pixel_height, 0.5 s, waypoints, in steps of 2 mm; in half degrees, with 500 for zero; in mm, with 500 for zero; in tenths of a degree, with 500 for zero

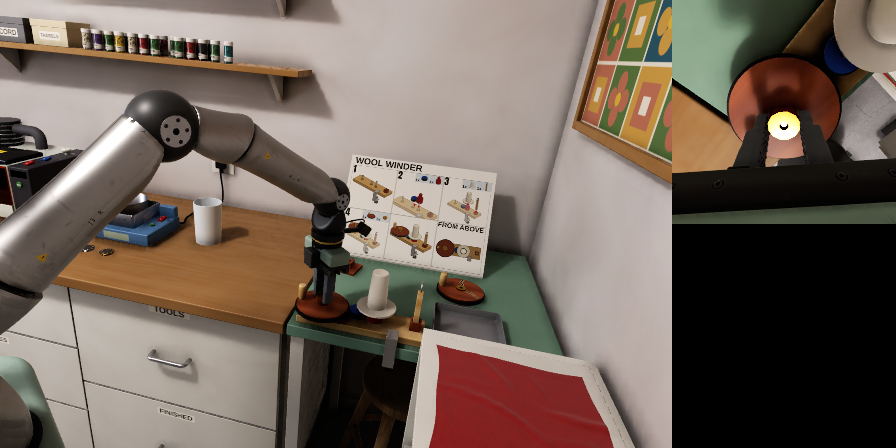R 12 499 841, 0 100 0, 53 0 -85, 28. Base. Camera 1338, 3 37 93, 100 -8 0

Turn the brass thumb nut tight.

R322292420500619500472 B500500500
